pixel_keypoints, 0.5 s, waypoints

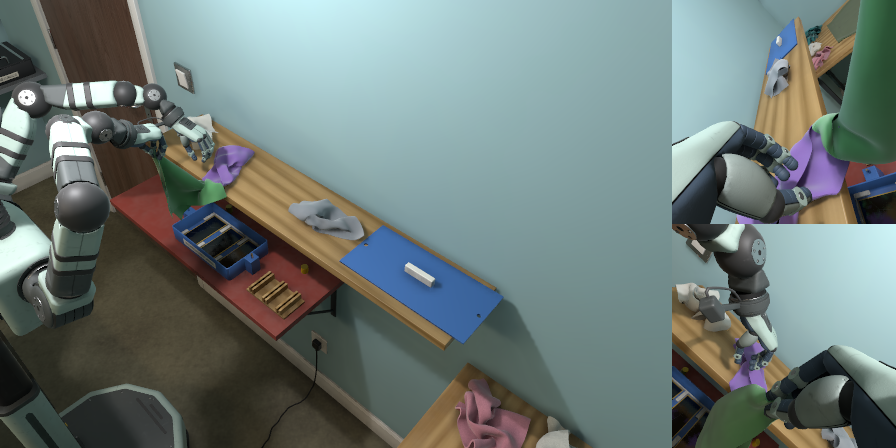R -455 -179 1340, 1 54 84, 66 -64 40, 0, tips 11 36 105, 18 42 105, 3 43 106, -11 39 102. L -388 -189 1522, 9 76 64, -95 -12 29, 18, tips 13 -24 105, 18 -55 105, 4 -54 105, -11 -55 102. Base. Camera 2116, 1 -73 -69

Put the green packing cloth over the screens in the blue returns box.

R303341500314396499322387501t506534480i497481489m502489494r500500500 L371373514375424516389426514t499501500i500500500r500500500 B500500500
